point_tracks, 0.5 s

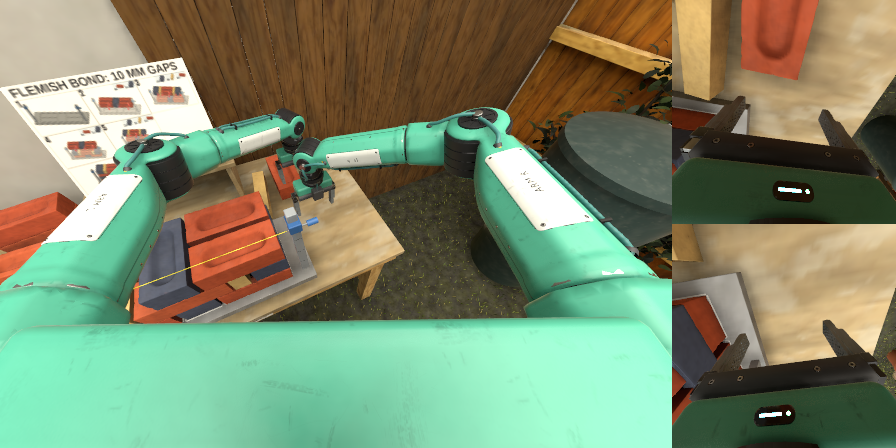R -71 -63 763, -1 56 83, 89 -37 26, 110. L -141 -184 842, 0 56 83, 89 -37 25, 110. Base. Head -1 56. Camera 736, 0 -56 -83
0: (311.3, 179.0, 0.663)
1: (296.3, 211.3, 0.746)
2: (331.3, 197.9, 0.779)
10: (292.7, 147.4, 0.743)
11: (313.5, 168.7, 0.859)
12: (281.2, 179.6, 0.826)
base: (0.000, 0.000, 0.000)
head: (-0.014, 0.976)

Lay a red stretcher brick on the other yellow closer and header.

0: (312.5, 180.3, 0.669)
1: (297.3, 211.5, 0.754)
2: (332.4, 199.1, 0.785)
10: (295.9, 148.6, 0.751)
11: (316.2, 169.8, 0.866)
12: (284.0, 179.9, 0.836)
